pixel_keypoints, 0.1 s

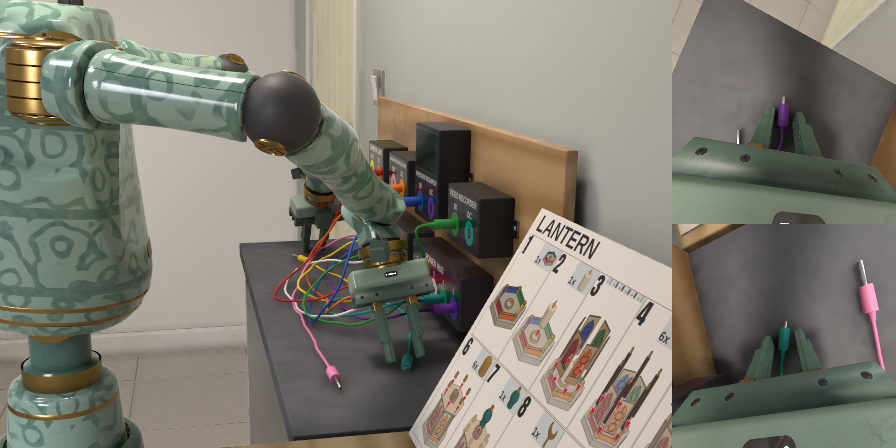R 95 177 1156, 20 96 -20, -98 17 -13, 31. L -47 44 1770, -11 79 60, 93 -12 34, 27. Base. Camera 442, 0 -98 -21

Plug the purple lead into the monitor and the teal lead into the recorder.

R549567501 L483464500487529500467533500
